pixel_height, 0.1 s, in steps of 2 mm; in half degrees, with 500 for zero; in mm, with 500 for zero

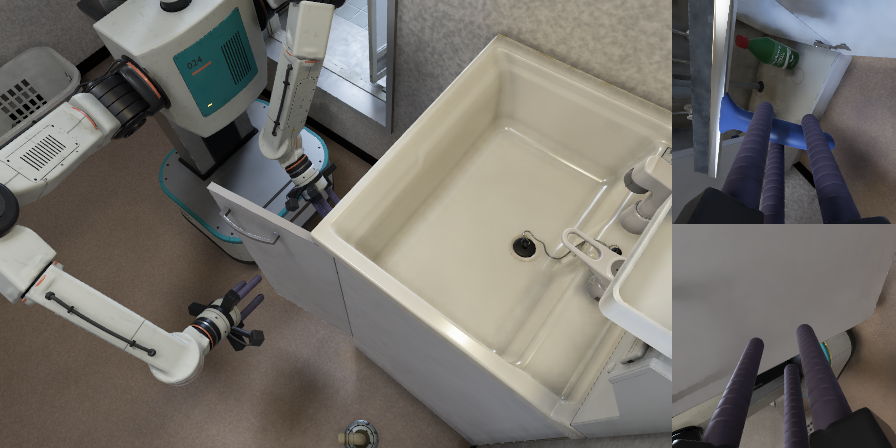R -271 946 333, 37 56 74, 43 61 -67, 42. L -85 1018 533, 51 67 -53, -80 60 -1, 37. Camera 1507, -8 89 45, 100 9 0

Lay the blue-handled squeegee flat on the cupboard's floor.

R254289271 L338222235500500500491
